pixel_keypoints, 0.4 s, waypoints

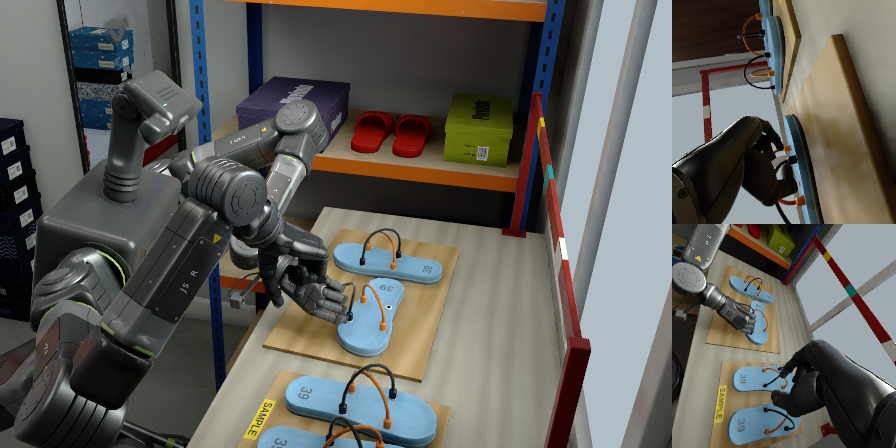R -66 98 928, -3 89 45, 73 -29 62, 10, tips 15 29 124, 15 65 125, 6 44 74, -10 41 66, -22 39 59. L 16 167 1252, 80 37 47, -34 -36 87, 11, tips 18 -28 106, 17 -66 108, 6 -43 74, -10 -41 65, -21 -39 59. Base. Camera 766, 3 -89 -45

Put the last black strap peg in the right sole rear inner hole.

R452489500443609499461595502t500500500i500500500m500500499r500500500l500500500 L452542483497583487501594487t500500500i500500500m500500500r500501501l500500500 B500500500
